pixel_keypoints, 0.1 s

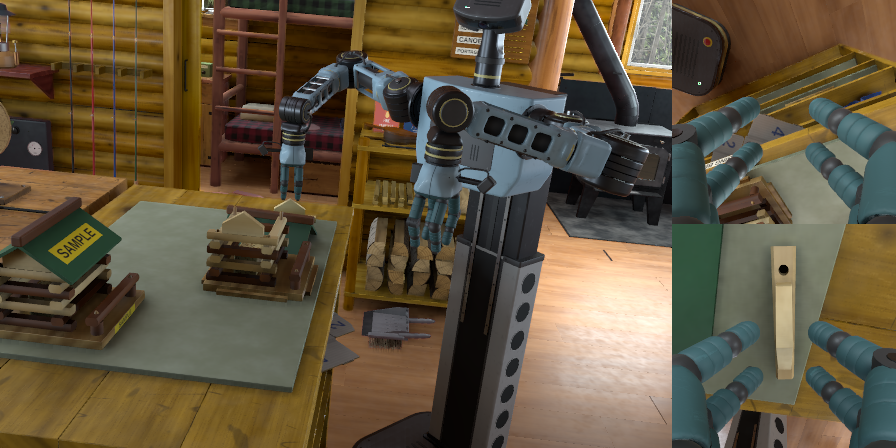R -122 -85 1807, -8 94 34, -10 -34 93, 32, tips 19 -24 131, 19 24 131, -19 24 131, -19 -24 131. L 161 25 1141, -8 94 34, -48 26 -84, 32, tips 19 24 131, 19 -24 131, -19 -24 131, -19 24 131. Base. Camera 629, 8 -94 -34

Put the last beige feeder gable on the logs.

R455414510453482512452474507t500500500i500500500m500500500r500500500 L603419500588527502598515498t500500500i500500499m500500500r500499499 B500500500
